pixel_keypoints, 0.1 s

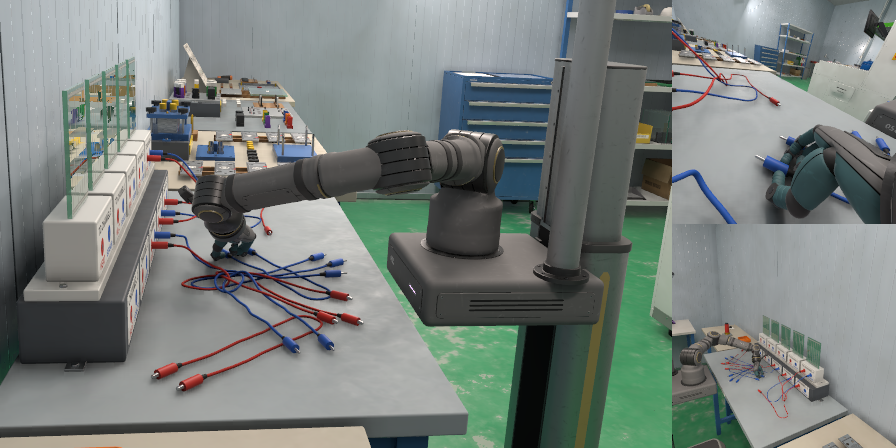R -204 65 1416, -41 69 60, 73 -14 67, 3, tips 15 27 90, 16 48 92, 6 36 55. Base. Camera 439, 5 -96 -26

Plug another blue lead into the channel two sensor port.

R413474497387543497394540495t501507497i501494496m500501498 B500500500
